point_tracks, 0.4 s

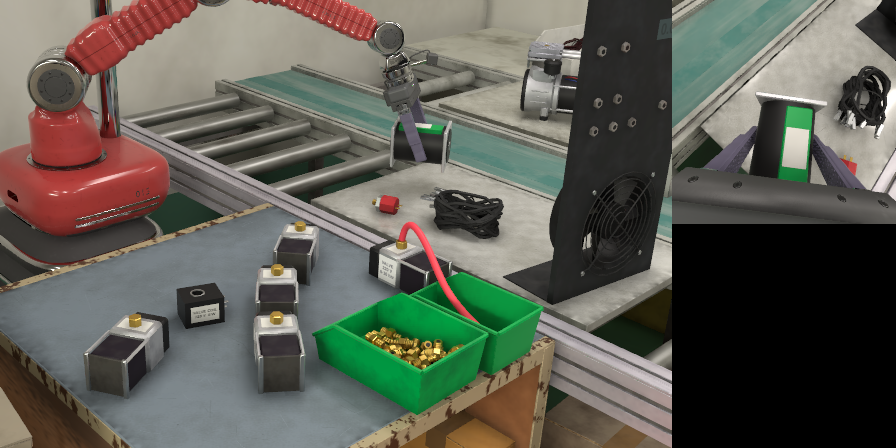R 204 -175 2185, 34 89 31, -24 40 -89, 94. Camera 838, 3 -91 -41
0: (406.2, 99.8, 2.148)
1: (426.2, 139.9, 2.236)
2: (418.7, 155.9, 2.135)

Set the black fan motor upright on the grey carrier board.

0: (404.9, 116.0, 2.166)
1: (424.1, 155.7, 2.250)
2: (418.0, 170.8, 2.158)
